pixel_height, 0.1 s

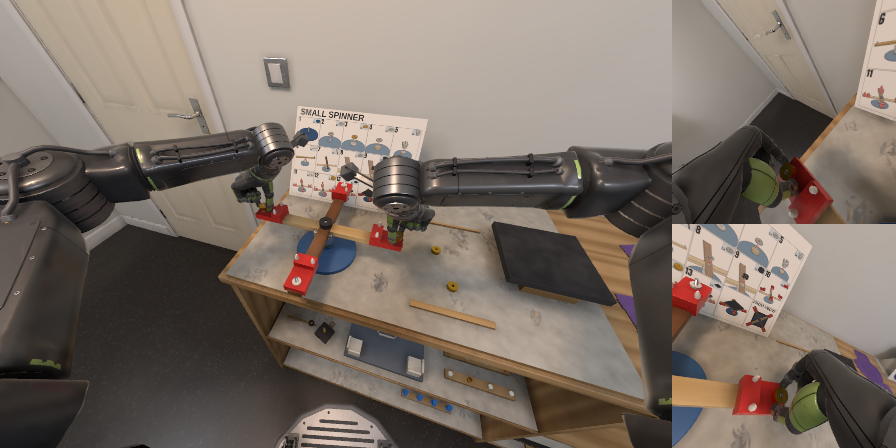R 143 376 360, -1 100 0, 66 0 75, 12, tips 14 28 124, 15 67 126, 6 44 62, -10 42 56, -22 42 51. L -195 378 470, 1 100 0, 84 -1 -55, 11, tips 15 -29 125, 15 -65 126, 6 -44 74, -10 -40 66, -21 -39 60. Base. Head 3 44. Camera 510, 0 69 72, 100 0 0

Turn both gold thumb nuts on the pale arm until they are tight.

R397233134500464500508t501494500i500505500m500500506r500498504l501498502 L262204133500512500489t501498500i501505500m500500500r500499500l500500500 B500500500
